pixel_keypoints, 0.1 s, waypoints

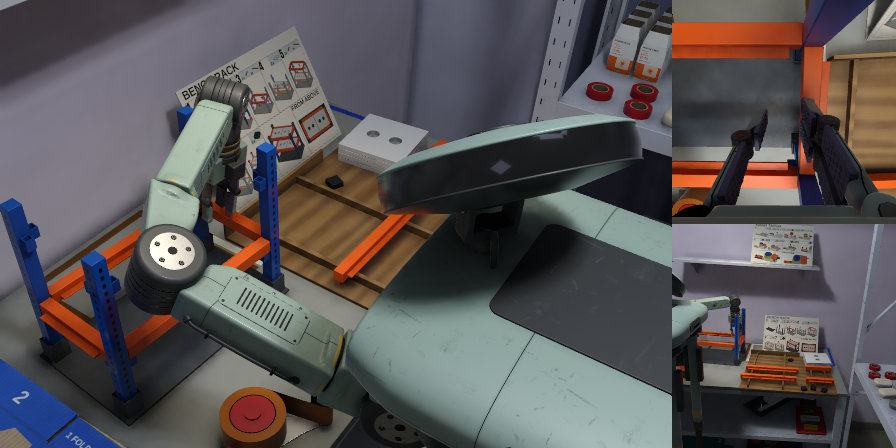R -224 -32 1387, -16 70 69, 61 -48 63, 36. Base. Camera 1043, 2 -78 -63

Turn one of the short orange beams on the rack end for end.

R397393517383475517403455516 B500500500
